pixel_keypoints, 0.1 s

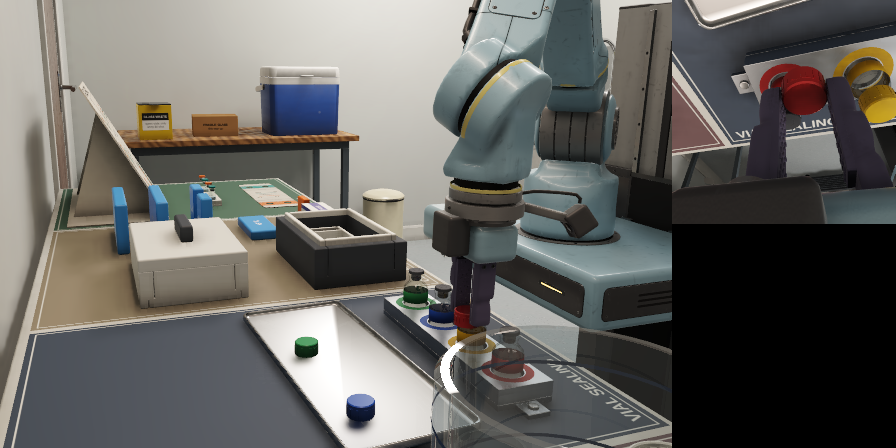R 131 80 617, -2 97 24, -34 -23 91, 24. Camera 308, 1 -97 -23

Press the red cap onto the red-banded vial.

R684434495680629514668618479
